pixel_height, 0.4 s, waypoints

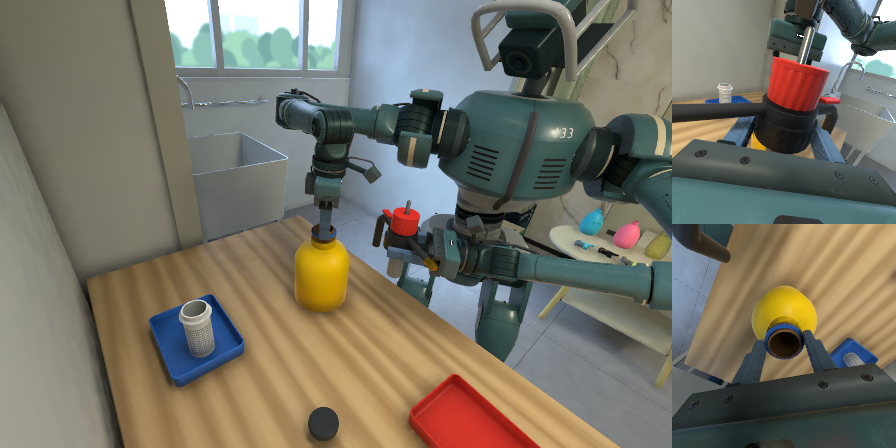R 2 339 580, -1 100 0, -5 0 -100, 53. L 147 345 543, -97 0 24, 24 0 97, 66. Base. Camera 534, 4 50 87, 100 -7 0

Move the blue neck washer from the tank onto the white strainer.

R324223200500500500496 L394241189500500500490
